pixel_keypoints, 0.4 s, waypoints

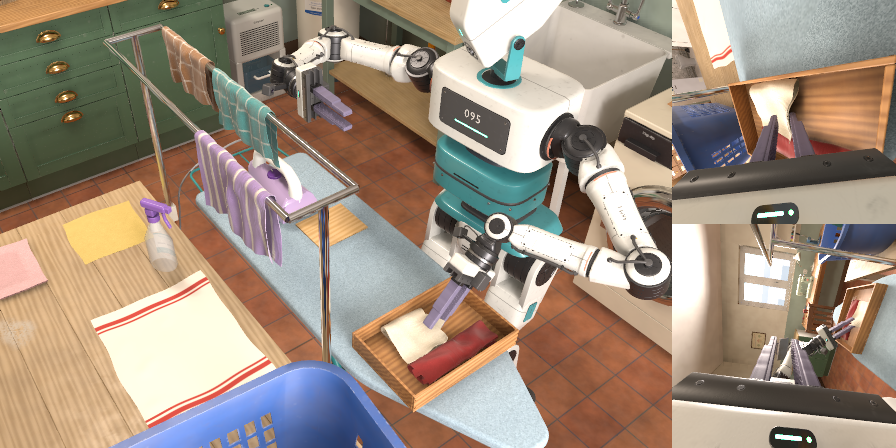R 20 -237 1562, 58 53 -62, 1 75 66, 27. L 217 220 1548, -54 82 19, 61 22 77, 22. Base. Camera 2102, -1 -76 -66

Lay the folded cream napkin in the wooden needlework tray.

R478309500508328500508355500 L634562486612627498599627496 B500500500
